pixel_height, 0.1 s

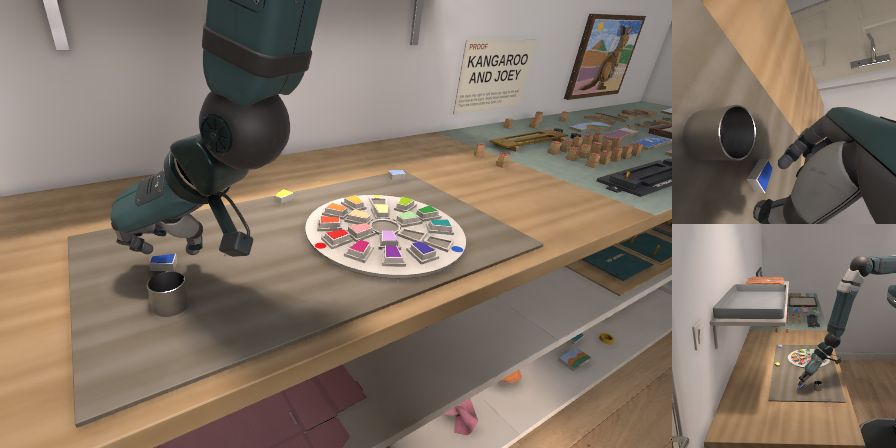R -200 277 433, -7 85 52, -100 -2 -9, 24, tips 15 19 125, 15 74 125, 6 43 73. Base. Camera 318, 2 48 88, 100 -4 0

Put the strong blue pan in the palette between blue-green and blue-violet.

R163247038505496500501t500500500m500500501 B500500500
